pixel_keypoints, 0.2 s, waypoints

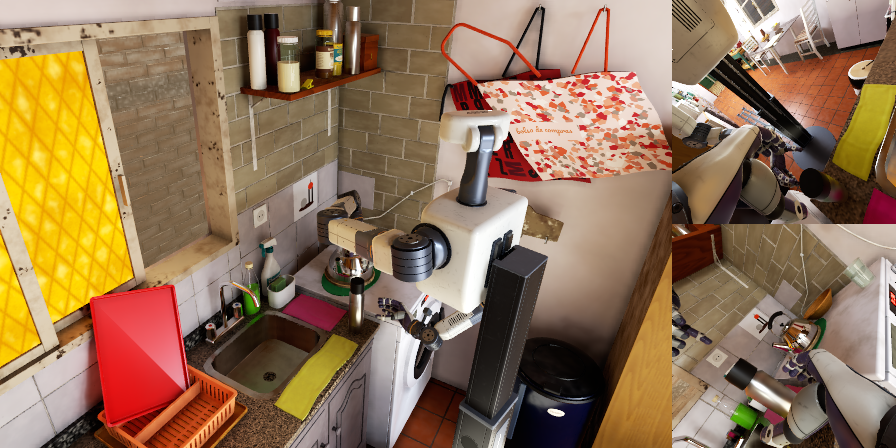R 168 320 1741, -98 -13 16, 20 -46 87, 82, tips 15 -1 124, 21 95 126, 4 95 125, -13 96 122, -27 93 108. L 83 134 1701, -2 89 46, -49 -41 77, 82, tips 15 2 124, 21 -95 126, 4 -96 126, -12 -96 122, -28 -97 106. Base. Camera 1211, 1 -89 -46

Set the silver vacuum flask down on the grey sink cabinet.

R576633496543636498546614493t500500500i500499500m500500500r500500500l499504498 L523508499515542496528559501t500500500i499500500m500499500r500500500l500500501 B500500500
